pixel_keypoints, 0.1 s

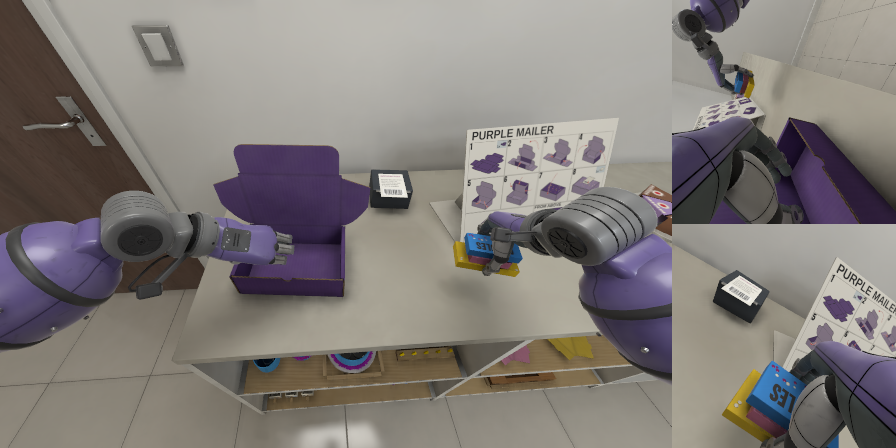R 299 63 488, 0 70 72, 21 -70 68, 50, tips 16 12 124, 21 77 125, 4 78 125, -13 77 122. L -135 62 484, 3 20 98, -100 -6 4, 34, tips 15 -22 124, 21 -71 125, 4 -71 125, -12 -71 121. Base. Head 0 46. Camera 523, 0 -70 -72

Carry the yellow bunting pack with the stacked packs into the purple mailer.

R678480500650562511644530490t500513499i500494500m500497499r500497500 L408536501416543501446546500t500500500i500500500m500500500r500500500 B504517495 E500500
